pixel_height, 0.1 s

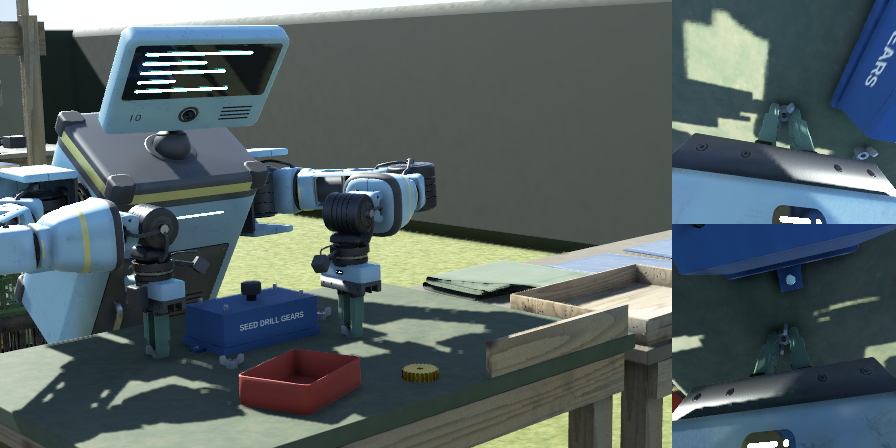R -310 476 1779, 0 100 1, 69 1 -72, 16. L 17 477 1883, 0 100 0, -64 0 77, 16. Base. Camera 490, 0 15 99, 100 2 0

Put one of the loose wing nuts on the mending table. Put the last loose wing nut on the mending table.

R157350011500500500513 L351329013500500500513 B500500500
